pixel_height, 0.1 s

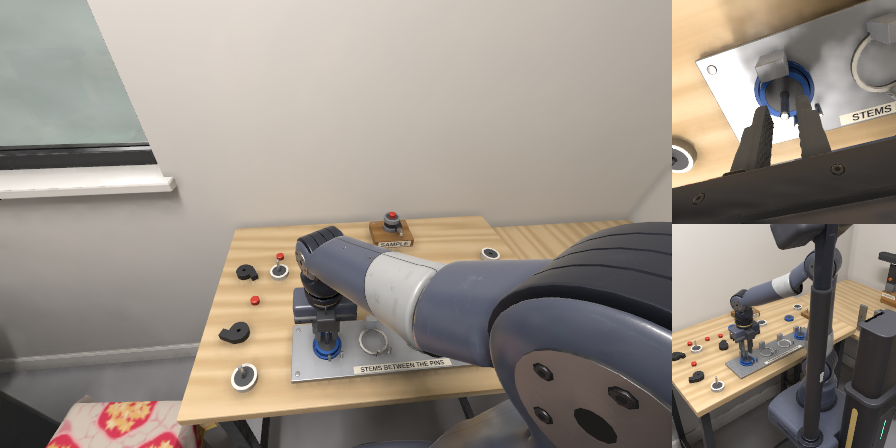R -19 518 301, 0 100 0, 100 0 8, 23. Base. Camera 584, 0 62 79, 100 0 0

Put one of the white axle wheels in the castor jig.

R320327092500500500505
